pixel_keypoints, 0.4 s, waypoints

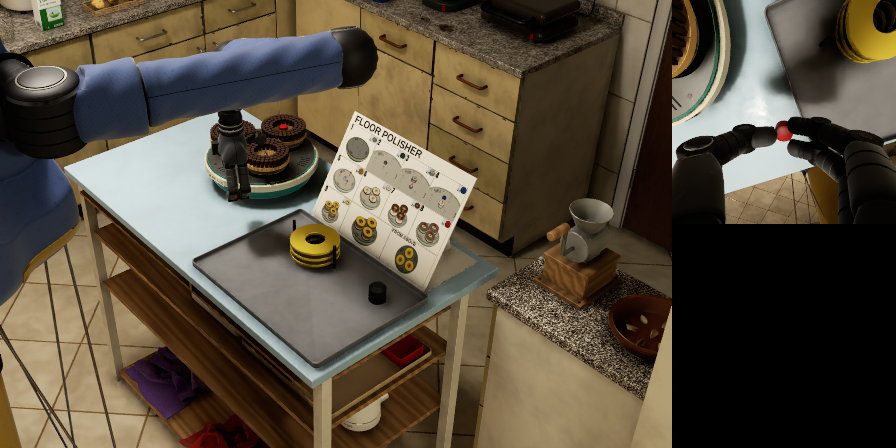R -252 -78 2280, -1 82 58, 28 55 -78, 11, tips 0 -20 159, 15 13 160, -15 15 161. Base. Camera 1393, 1 -81 -58

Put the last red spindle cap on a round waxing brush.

R404364511407422509405428513t500505498i500497499m500495498 B500500500
